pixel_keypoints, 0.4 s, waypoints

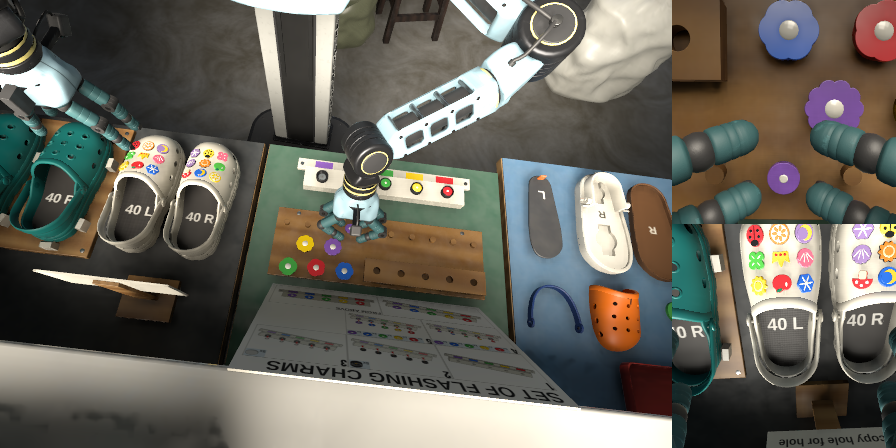R -383 -150 533, -6 35 93, 99 17 1, 112, tips 19 -66 131, 19 66 131, -19 66 131, -19 -66 131. L 28 24 718, -9 64 76, -99 -12 -2, 23, tips 19 19 109, 19 -19 109, -19 -19 109, -19 19 109. Base. Camera 710, 6 -35 -93

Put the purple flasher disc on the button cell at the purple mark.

R191262500 L520460523503518520520521519t500499500i500500500m500499500r500500500 B500500500
